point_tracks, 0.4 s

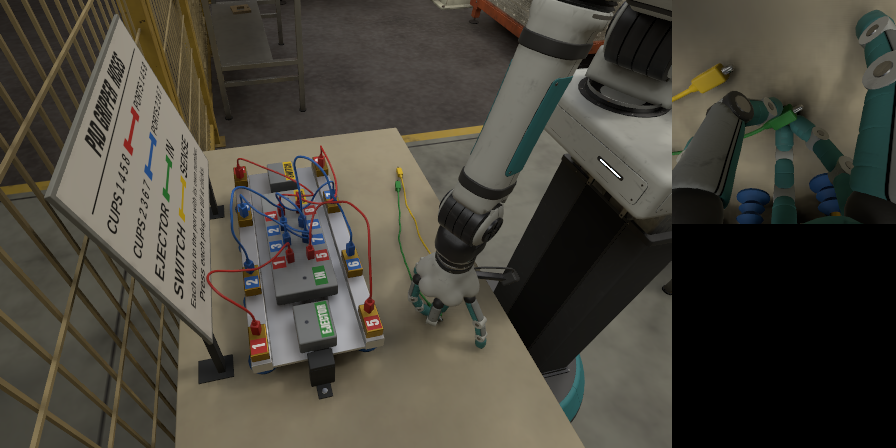R 184 159 750, -2 69 73, -87 35 -35, 14, tips 0 -16 147, 89 -29 145, 8 12 146, -8 12 146, -88 -29 145. Base. Camera 668, 1 -69 -73
0: (448.5, 270.1, 0.663)
1: (441.3, 305.2, 0.756)
2: (427.0, 312.9, 0.744)
3: (0.000, -0.016, 0.147)
4: (0.089, -0.029, 0.145)
5: (0.008, 0.012, 0.146)
6: (-0.008, 0.012, 0.146)
7: (-0.088, -0.029, 0.145)
base: (0.000, 0.000, 0.000)

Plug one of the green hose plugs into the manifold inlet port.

0: (450.4, 265.4, 0.654)
1: (447.3, 299.2, 0.751)
2: (423.9, 311.7, 0.732)
3: (0.000, -0.026, 0.146)
4: (0.108, -0.035, 0.134)
5: (0.015, 0.021, 0.146)
6: (-0.016, 0.021, 0.146)
7: (-0.104, -0.033, 0.136)
